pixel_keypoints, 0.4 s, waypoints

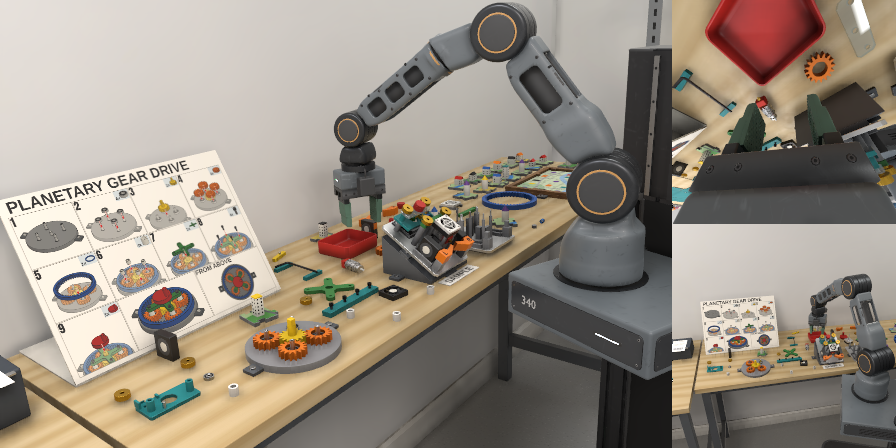R 53 -14 1350, 7 95 30, 94 -16 30, 54. Base. Camera 482, -7 -95 -29

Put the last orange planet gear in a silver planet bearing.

R542404528532490522558479533 B500500500
